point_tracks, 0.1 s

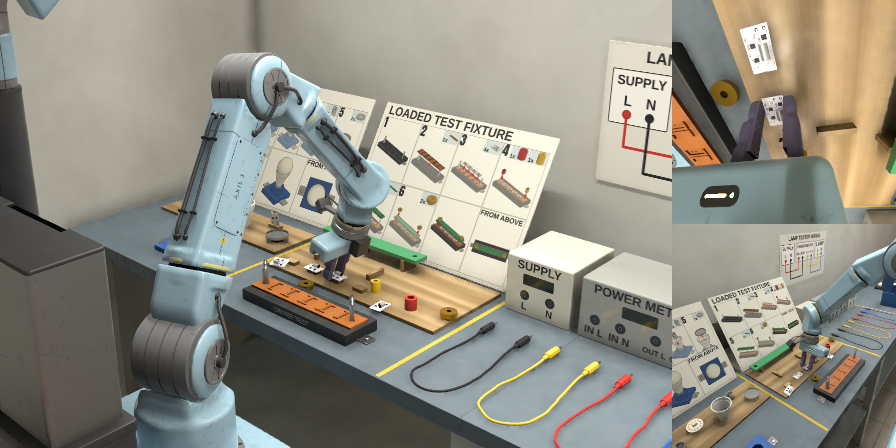R 5 83 1703, -22 80 56, 69 -27 67, 22. Camera 736, -1 -93 -37
0: (352.0, 215.9, 1.636)
1: (329.7, 270.6, 1.689)
2: (345.1, 263.8, 1.717)

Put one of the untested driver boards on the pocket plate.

0: (351.2, 206.7, 1.627)
1: (331.6, 262.0, 1.682)
2: (342.7, 256.2, 1.704)
